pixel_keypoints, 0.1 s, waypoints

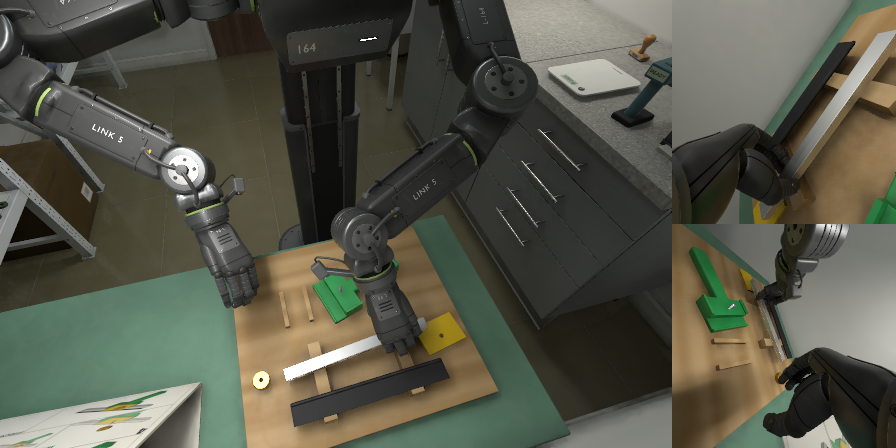R -163 105 568, -12 80 58, 71 48 -52, 38, tips 12 14 105, 17 65 106, 4 65 105, -11 65 102, -23 67 92. L 91 185 570, 26 54 80, -27 -76 59, 14, tips 13 -27 104, 18 -53 105, 3 -53 104, -11 -49 102, -23 -50 92. Base. Camera 613, -2 -61 -79

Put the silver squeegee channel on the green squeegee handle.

R398508502394579500411606504t500500500m500499500r500500501l500500500 L543621475551650472555667486t502481492i499512496m500505498r501503499l500501500 B500500500
